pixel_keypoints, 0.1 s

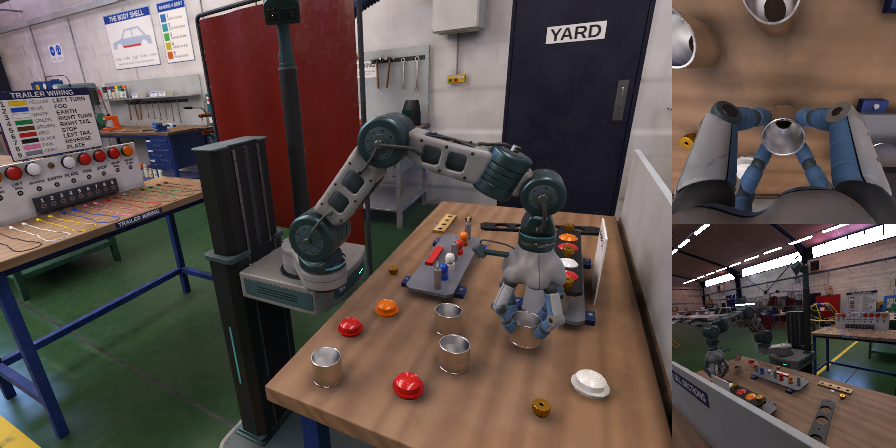R 373 189 758, 7 93 35, 96 -15 23, 50, tips 0 -35 157, 34 0 157, 0 33 157, -34 0 157. Base. Camera 524, -7 -93 -35

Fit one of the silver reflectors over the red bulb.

R684533548667617548689609543t500510496i484500494m500485494r516500494 B500500500
